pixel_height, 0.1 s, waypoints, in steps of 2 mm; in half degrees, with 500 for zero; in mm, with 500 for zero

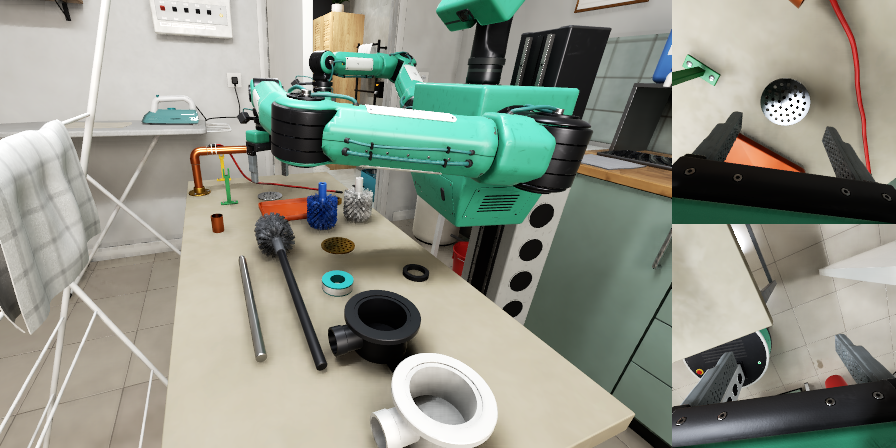R -45 167 1188, 0 100 0, -17 0 99, 110. L -173 252 871, 0 100 0, 69 0 72, 90. Camera 1139, 1 41 91, 100 -3 0

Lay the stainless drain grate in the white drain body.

R321127486500500500500 L269175441500505500500
